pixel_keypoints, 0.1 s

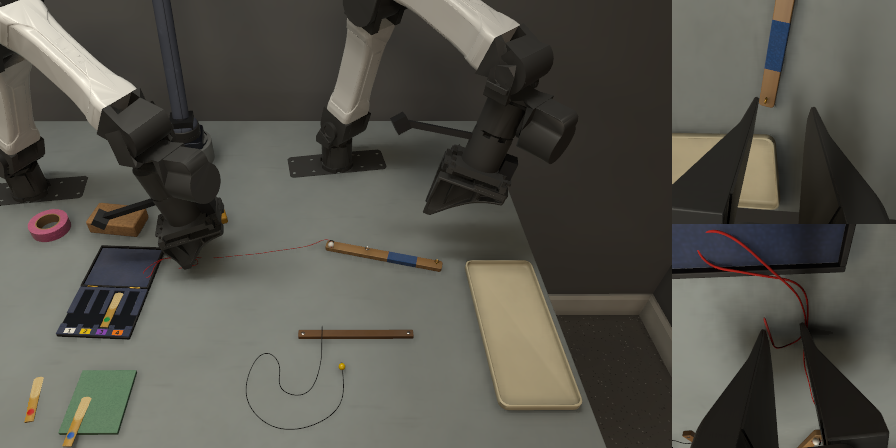R -251 58 876, 27 68 68, -14 -68 72, 22. L 149 -34 830, -25 79 56, 25 -50 83, 34. Camera 656, 0 -73 -68

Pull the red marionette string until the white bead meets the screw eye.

R313475500349564500350536500 L621366500
